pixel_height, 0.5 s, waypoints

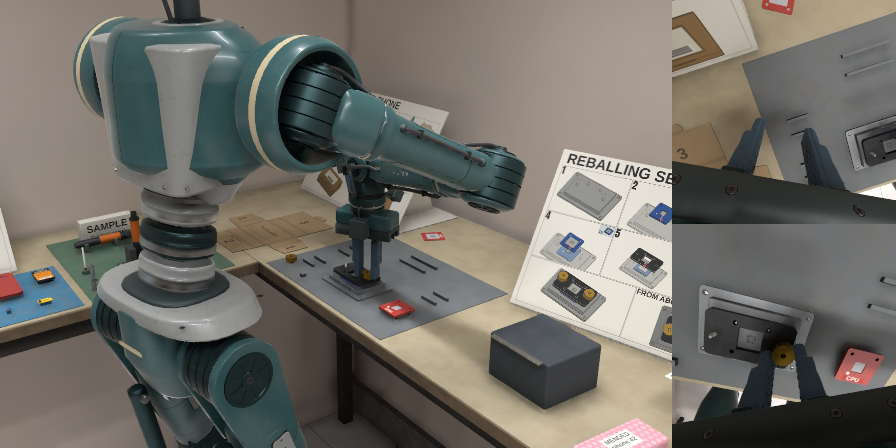R 48 593 1311, -1 100 -2, 88 0 -48, 23. L 30 522 1543, 19 98 0, 5 0 -100, 40. Base. Camera 638, -1 35 93, 100 2 0

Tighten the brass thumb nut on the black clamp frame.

R367270043499624497495 L354195115500500500500 B500500500
